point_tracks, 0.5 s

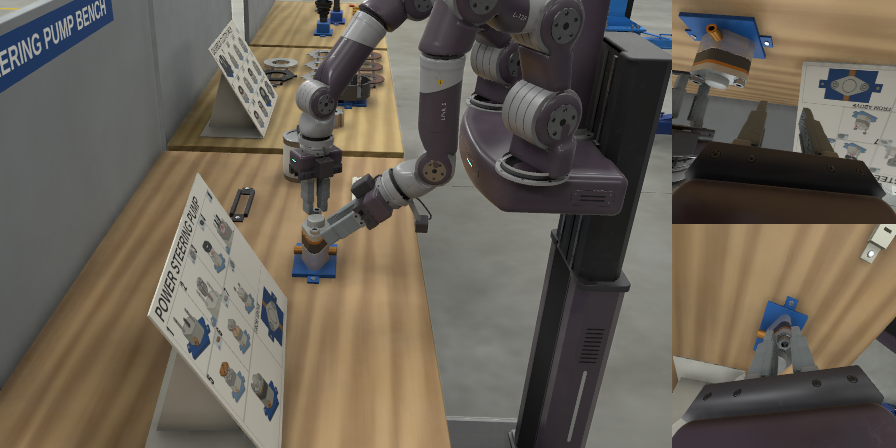R -43 -38 1413, -3 89 46, 86 -21 46, 22. L -5 8 1237, -76 49 43, -20 45 -87, 45. Base. Camera 729, 2 -89 -46
0: (315.0, 149.5, 1.358)
1: (305.0, 206.6, 1.403)
2: (323.2, 202.5, 1.423)
10: (385.4, 193.4, 1.186)
11: (328.6, 236.1, 1.209)
12: (335.9, 219.3, 1.266)
base: (0.000, 0.000, 0.000)

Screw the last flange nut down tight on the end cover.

0: (313.5, 150.1, 1.355)
1: (310.2, 206.9, 1.403)
2: (315.7, 203.3, 1.418)
10: (385.5, 193.4, 1.186)
11: (328.7, 236.0, 1.209)
12: (335.9, 219.2, 1.266)
